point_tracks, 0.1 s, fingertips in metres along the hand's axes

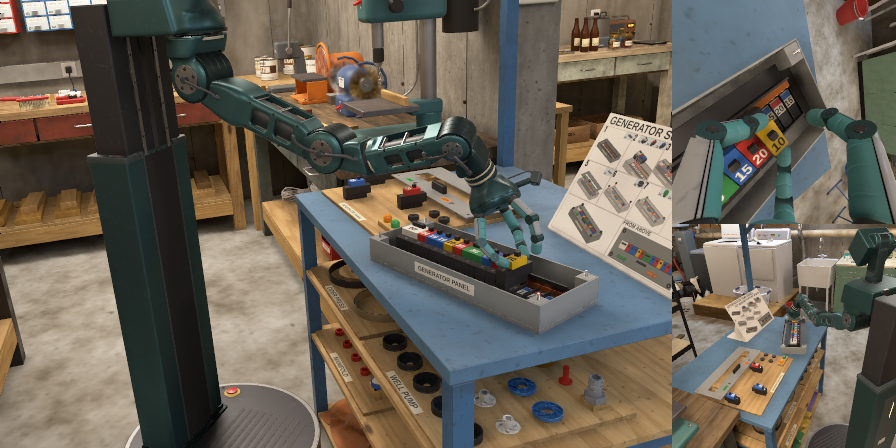R 339 54 1216, 37 91 -19, -48 2 -88, 50, tips 0 -30 152, 34 20 153, -27 16 153. Base. Camera 576, -6 -94 -34
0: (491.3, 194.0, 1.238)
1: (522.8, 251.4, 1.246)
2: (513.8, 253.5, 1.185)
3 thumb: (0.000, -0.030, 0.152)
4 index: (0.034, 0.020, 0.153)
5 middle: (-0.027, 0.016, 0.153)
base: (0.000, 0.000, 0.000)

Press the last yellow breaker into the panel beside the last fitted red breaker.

0: (491.3, 199.7, 1.242)
1: (521.9, 257.1, 1.244)
2: (514.8, 259.0, 1.195)
3 thumb: (0.000, -0.019, 0.148)
5 middle: (-0.014, 0.008, 0.148)
